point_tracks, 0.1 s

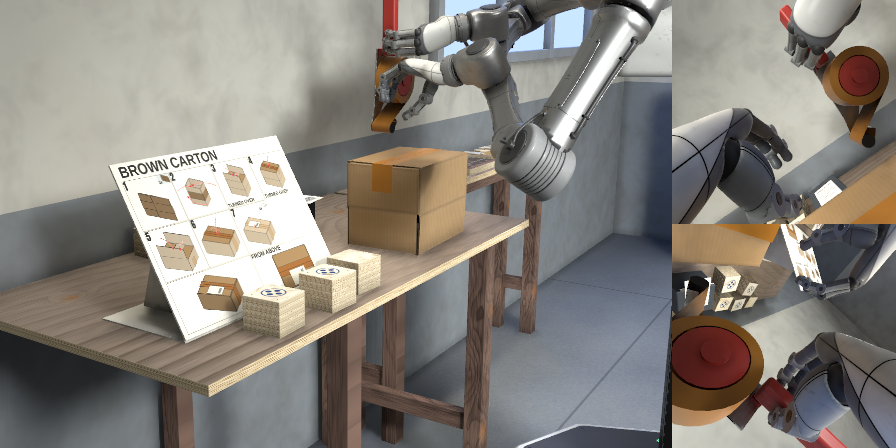R 130 -422 1955, -86 -11 50, -50 44 -75, 17, tips 15 32 134, 26 67 135, 6 64 136, -11 60 130. L 135 -255 1801, -48 69 55, 64 70 -32, 40, tips 14 -23 134, 25 -79 135, 6 -78 135, -11 -80 131. Base. Camera 485, 0 -97 -24
0: (438.1, 42.1, 1.895)
1: (394.3, 39.6, 1.969)
2: (387.1, 44.1, 1.942)
3: (0.015, 0.032, 0.134)
4: (0.026, 0.067, 0.135)
5: (0.006, 0.064, 0.136)
6: (-0.011, 0.060, 0.130)
10: (428.0, 59.5, 1.735)
11: (407.3, 113.1, 1.791)
12: (388.7, 95.0, 1.810)
13: (0.014, -0.023, 0.134)
14: (0.025, -0.079, 0.135)
15: (0.006, -0.078, 0.135)
16: (-0.011, -0.080, 0.131)
base: (0.000, 0.000, 0.000)

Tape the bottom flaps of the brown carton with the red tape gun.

0: (421.5, 56.2, 1.909)
1: (378.8, 55.0, 1.983)
2: (373.9, 57.6, 1.967)
3: (0.014, 0.059, 0.125)
4: (0.023, 0.046, 0.127)
5: (0.006, 0.060, 0.134)
6: (-0.011, 0.056, 0.128)
10: (427.7, 59.6, 1.735)
11: (407.0, 113.3, 1.791)
12: (388.4, 95.1, 1.810)
13: (0.014, -0.022, 0.134)
